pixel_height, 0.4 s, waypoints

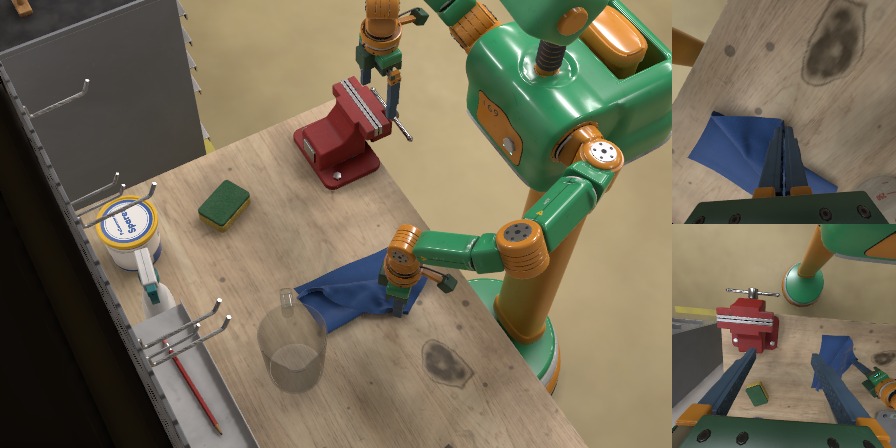R 72 1331 1132, 0 100 0, 49 0 -87, 80. L 111 1580 824, 0 100 0, -30 0 -95, 2. Camera 1602, 0 84 54, 100 0 0

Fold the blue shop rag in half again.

R378094271500500500500 L400277071501462500499
